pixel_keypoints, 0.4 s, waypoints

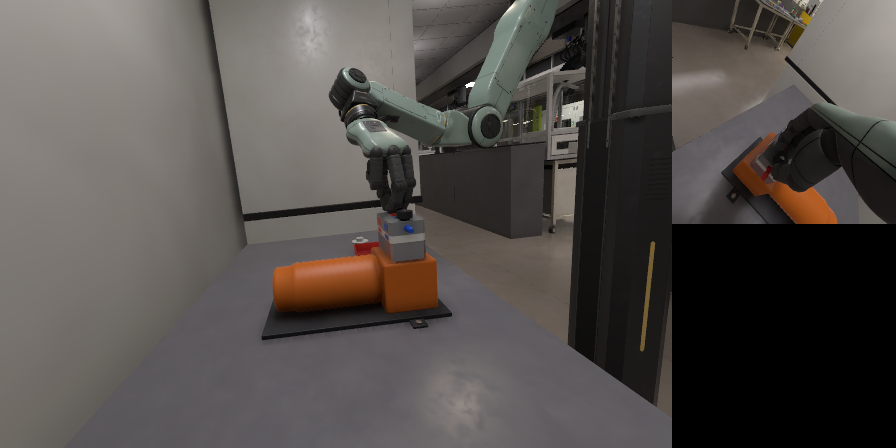R 104 -40 569, 10 98 19, 30 16 -94, 18, tips 20 37 148, 31 74 150, 8 75 149, -14 52 67. Camera 260, -10 -98 -19

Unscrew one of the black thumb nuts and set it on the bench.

R550369501555465506554469496t500499500i500502500m500502501r500500500
